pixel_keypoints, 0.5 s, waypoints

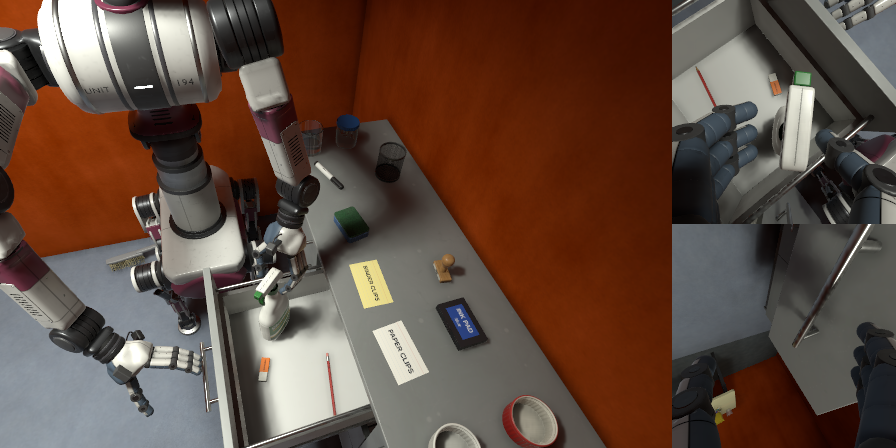R -372 367 832, 63 67 39, 72 -69 3, 126, tips 0 -75 145, 23 74 147, 0 74 147, -23 74 147. L -143 129 873, -27 89 36, -91 -36 20, 54, tips 0 39 144, 23 -33 147, 0 -33 146, -23 -33 146. Camera 1026, 8 -63 -77

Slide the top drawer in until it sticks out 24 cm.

R291699500t500500500i500500500m500500500r500500500 L456459440426521447464544440t500510500i500486500m500485500r500485500
